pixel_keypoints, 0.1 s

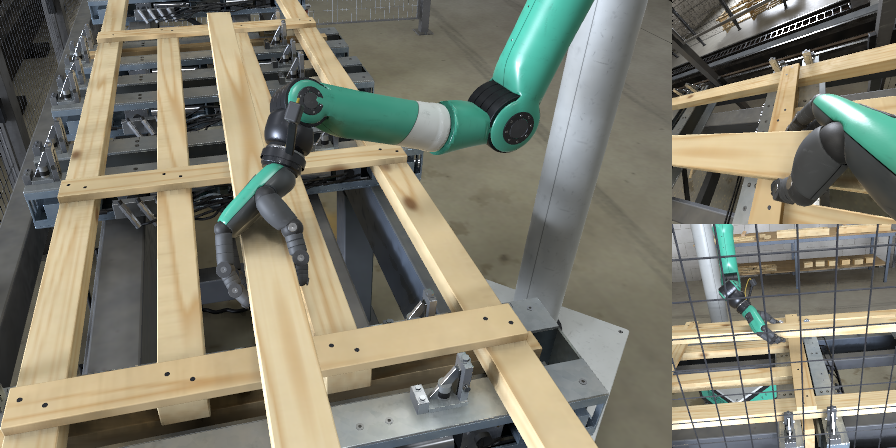R -86 81 831, 36 90 -22, -93 38 1, 45, tips 17 20 153, 27 97 155, 6 74 156. Camera 680, 0 -82 -57

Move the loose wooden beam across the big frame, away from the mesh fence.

R442459512490562506457584505t506526496i503475495m501484494
